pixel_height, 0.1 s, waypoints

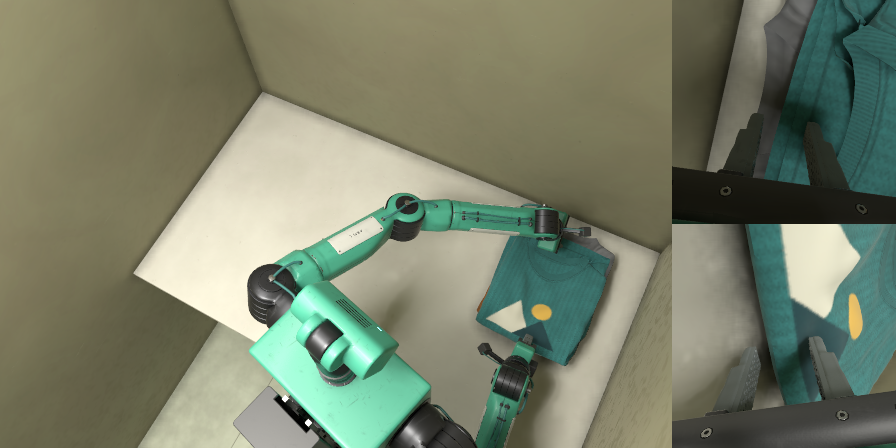R 283 1730 437, 33 73 60, 37 -69 63, 44. L 423 1724 748, 39 90 19, -38 35 -86, 36. Base. Camera 1792, -12 89 43, 99 13 0

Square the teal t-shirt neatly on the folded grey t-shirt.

R524343052499500499500 L560237060500500500500 B500500500
